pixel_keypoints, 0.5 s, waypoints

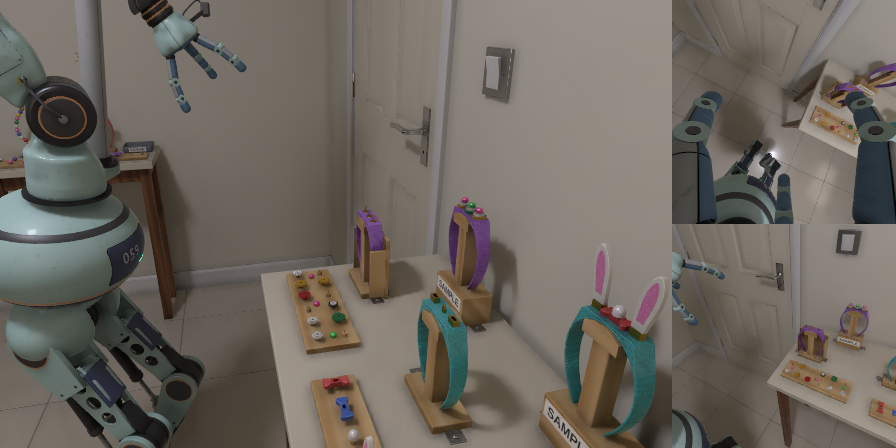R -264 -303 1046, 52 68 52, 23 48 -85, 142, tips 0 -82 147, 71 41 147, -71 41 147. Base. Camera 526, -1 -92 -39

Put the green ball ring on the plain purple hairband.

R345211499380279491385295503t500512500i490494500m510494500 B501500500
